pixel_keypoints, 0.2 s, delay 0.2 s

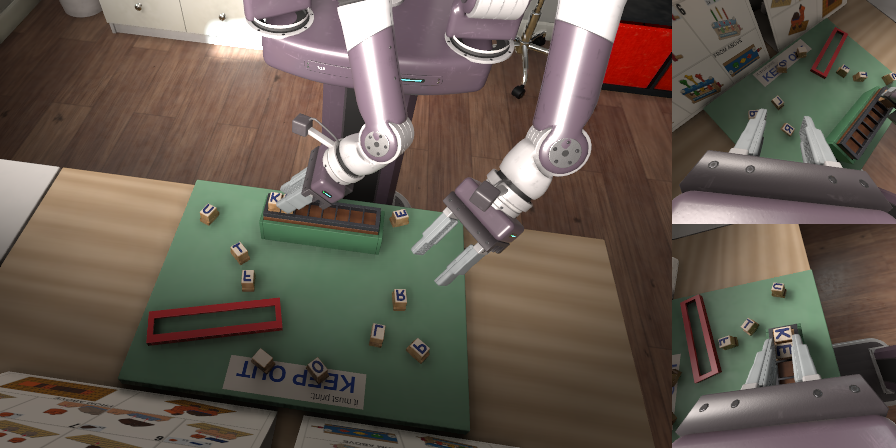R -81 -46 829, -69 35 64, 13 -80 59, 25. L 140 55 693, -61 69 40, -49 -72 49, 48. Base. Camera 765, 5 -59 -81

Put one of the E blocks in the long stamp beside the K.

R500415502449483493456438509 L657468500 B500500500
